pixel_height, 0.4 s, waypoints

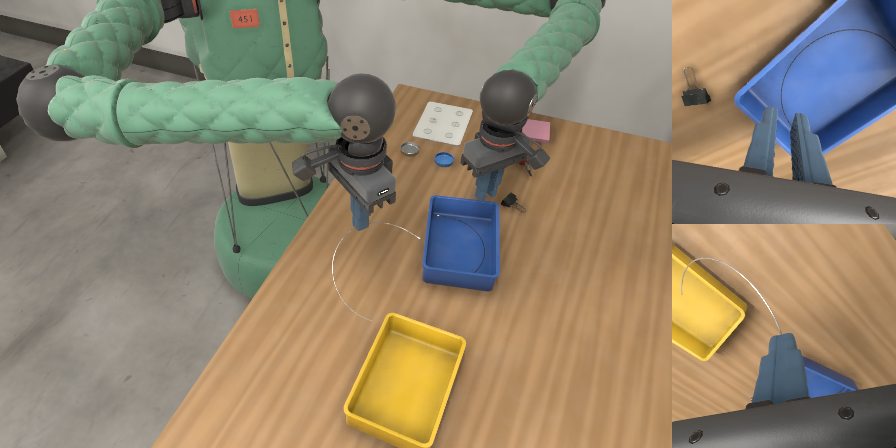R 21 617 596, 0 100 1, -51 -1 86, 0. L 266 718 765, 0 100 0, -91 0 -41, 14. Camera 841, -2 72 69, 100 3 0

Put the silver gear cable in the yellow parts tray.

R402275223499499500500 L485190123500500500500
